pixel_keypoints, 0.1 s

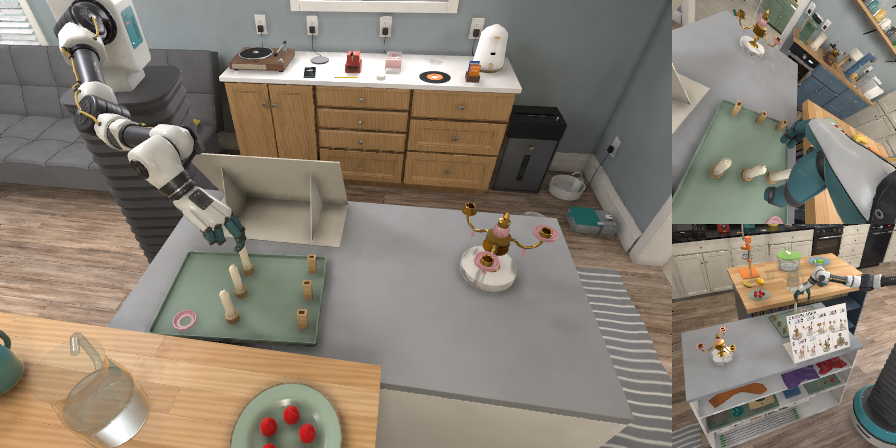R -253 35 863, 2 74 67, 91 26 -32, 69, tips 15 5 125, 24 88 125, 6 89 125, -10 40 66, -21 39 59. Base. Camera 798, -3 -74 -68

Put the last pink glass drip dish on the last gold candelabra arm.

R375458500373514499403528502t501500500m500500500r500500500l500500499 B481469504
